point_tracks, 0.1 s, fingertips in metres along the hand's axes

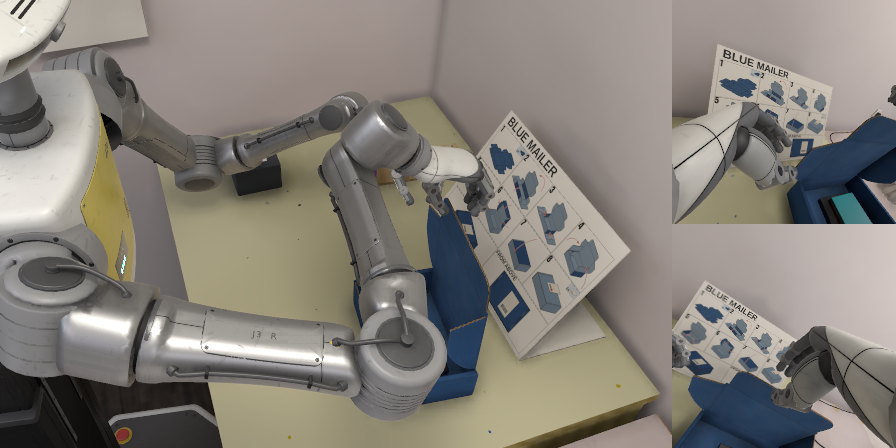R 201 -34 1093, 20 66 72, 96 -27 -2, 28, tips 15 29 135, 25 73 136, 6 73 136, -11 73 131. L 170 -55 1312, 18 96 -21, -98 15 -16, 30, tips 15 -27 134, 25 -73 135, 7 -73 135, -11 -74 131. Base. Camera 1074, 1 -71 -71
0: (450.6, 149.0, 1.007)
1: (441.7, 206.4, 1.094)
2: (469.6, 198.7, 1.093)
3 thumb: (0.015, 0.029, 0.135)
4 index: (0.025, 0.073, 0.136)
5 middle: (0.006, 0.073, 0.136)
6 ring: (-0.011, 0.073, 0.131)
10: (408.0, 139.1, 1.337)
11: (408.1, 197.0, 1.308)
12: (432.1, 193.5, 1.316)
13 thumb: (0.015, -0.027, 0.134)
14 index: (0.025, -0.073, 0.135)
15 middle: (0.007, -0.073, 0.135)
16 ring: (-0.011, -0.074, 0.131)
base: (0.000, 0.000, 0.000)

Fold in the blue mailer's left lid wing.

0: (452.6, 154.6, 1.017)
1: (443.6, 211.1, 1.104)
2: (471.3, 203.7, 1.103)
3 thumb: (0.015, 0.028, 0.135)
5 middle: (0.007, 0.072, 0.135)
10: (408.0, 139.4, 1.337)
11: (408.1, 197.4, 1.308)
12: (432.0, 193.9, 1.316)
14 index: (0.025, -0.074, 0.135)
